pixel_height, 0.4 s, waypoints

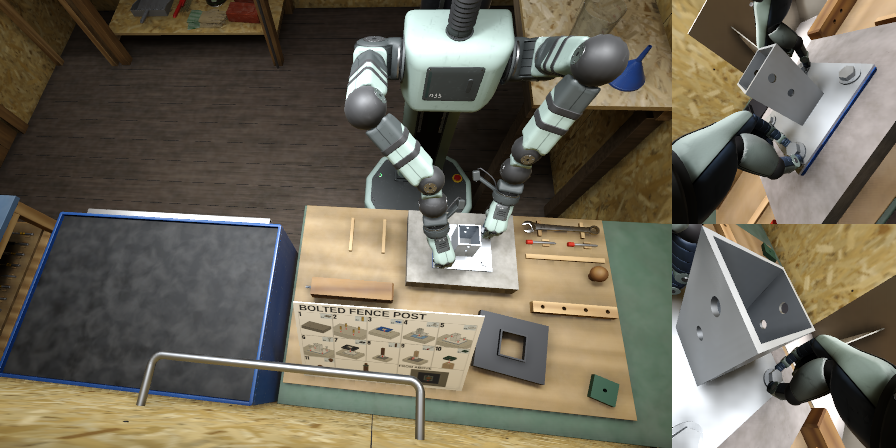R 199 1042 318, -1 100 0, 29 0 -96, 7, tips 9 25 104, 14 52 105, 6 37 56, -8 34 50. L 330 1042 401, 0 100 0, 28 0 96, 6, tips 14 -26 104, 13 -53 105, 6 -37 55, -8 -33 49. Base. Camera 1136, -8 92 39, 100 9 0

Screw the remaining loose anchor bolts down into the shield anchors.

R440259094501413500498t503504499i499499499m500500505r500500504 L484230094501412500498t499497499i500502499m499500506r500500505 B500500500
